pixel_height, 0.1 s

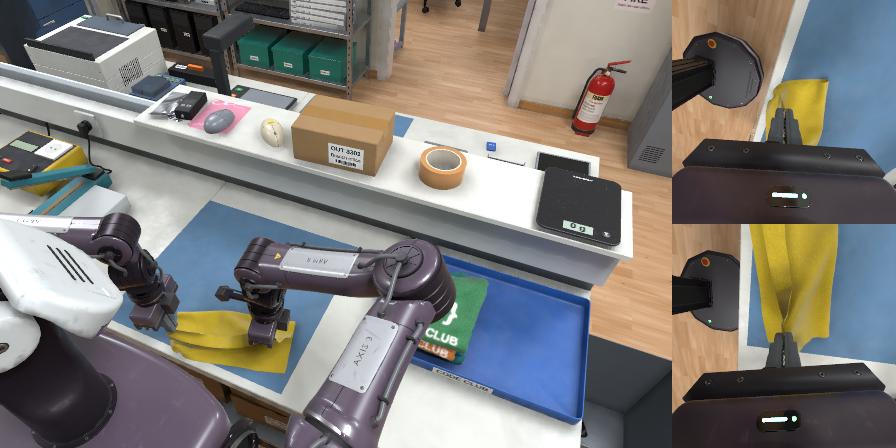R -154 888 521, -8 99 7, 16 -6 99, 2. L -375 888 555, 8 100 3, 15 -4 99, 2. Base. Camera 975, -1 72 70, 100 1 0

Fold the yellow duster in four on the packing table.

R268332099501499499498 L169320097503500500502 B500500500
